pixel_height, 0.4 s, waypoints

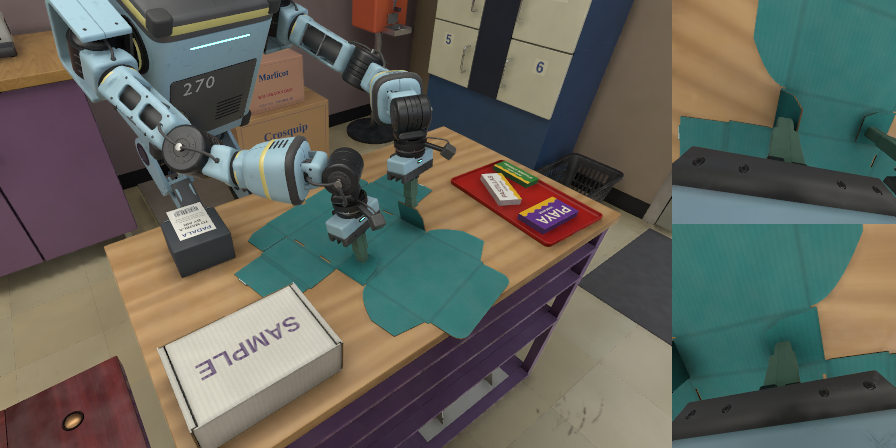R 55 601 638, 20 98 -4, -67 11 -74, 0. L 173 556 770, 10 98 -16, -68 -5 -73, 0. Base. Camera 624, 0 63 78, 100 0 0

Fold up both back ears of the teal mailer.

R361256018500500500500 L401218037495500504500 B500500500
